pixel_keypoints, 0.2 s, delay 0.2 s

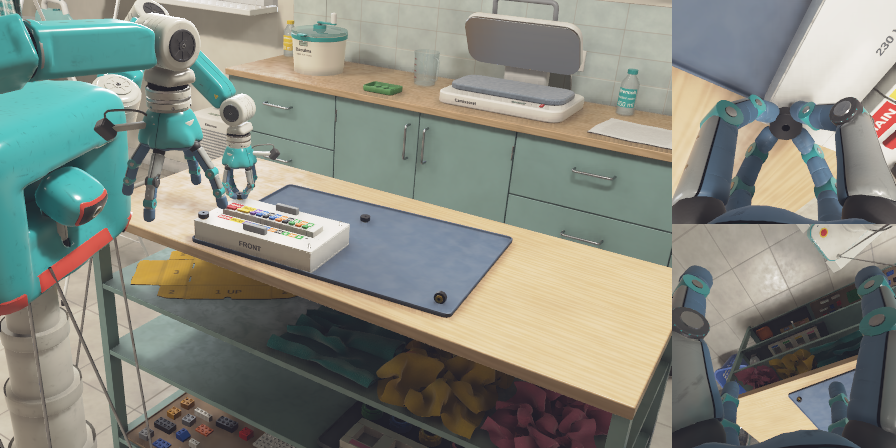R -230 -42 1034, -4 91 40, 26 -38 89, 126, tips 0 -73 123, 72 0 123, 0 72 123, -72 0 123. L -240 -77 1832, -2 92 39, 69 30 -66, 18, tips 0 16 121, 15 0 121, 0 -16 121, -18 0 122. Base. Camera 756, 4 -91 -40

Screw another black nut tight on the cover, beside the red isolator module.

R333333499 L403385499403455500405451498t500476483i468500474m498533474r537500470 B500500500
